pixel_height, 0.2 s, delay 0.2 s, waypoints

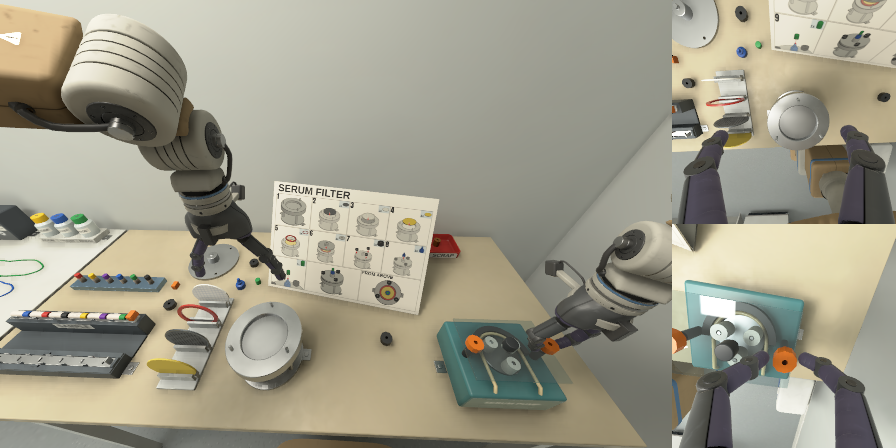R 389 428 181, 0 100 0, 100 0 9, 33, tips 0 -25 146, 0 25 146. L -176 323 261, 0 100 0, 100 0 -4, 126, tips 0 75 146, 0 -74 147. Base. Camera 553, 0 63 78, 100 0 0

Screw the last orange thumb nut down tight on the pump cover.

R548343125500448500494t500504500i500495500 L238271230500500500500 B500500500
